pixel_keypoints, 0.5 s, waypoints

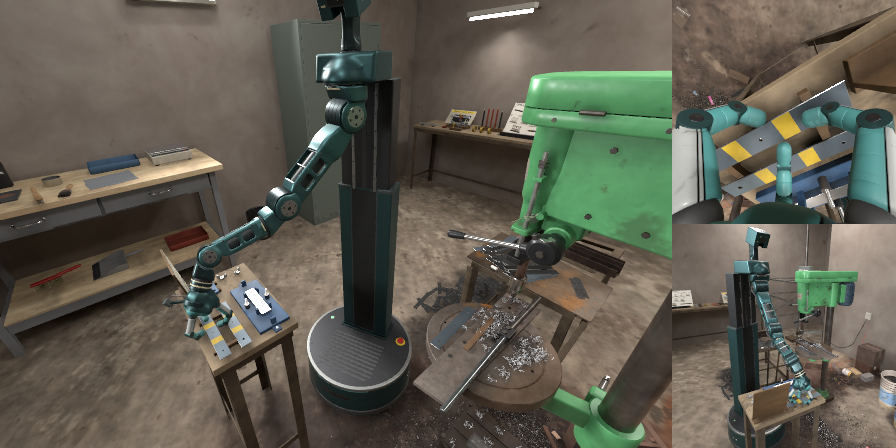R -393 322 942, 0 85 53, 37 -49 79, 44, tips 0 -31 136, 26 15 136, -26 15 137. Base. Camera 1503, -4 -88 -47

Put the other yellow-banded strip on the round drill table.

R365611502369662507380644496t500505499i495497499m506496498 B500500500
